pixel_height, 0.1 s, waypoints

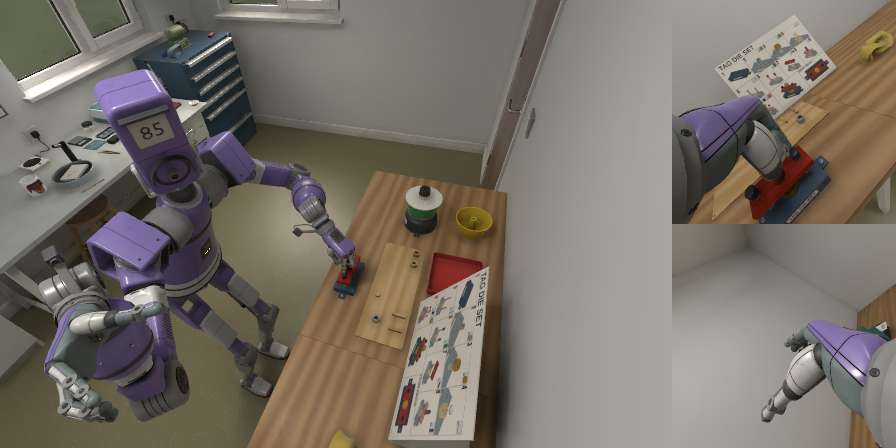R -278 381 170, 98 -16 -14, -15 -8 -99, 96, tips 15 -12 123, 21 106 124, 4 106 125, -13 107 122. L -37 905 660, 10 97 -21, -75 21 62, 0, tips 21 -44 80, 17 -48 125, 6 -44 75, -10 -40 66. Base. Camera 1009, -5 72 69, 100 7 0

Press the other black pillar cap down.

R126352629500500500500 L344265115500500500500t501500500i500501500m500501501r500500500 B500500500
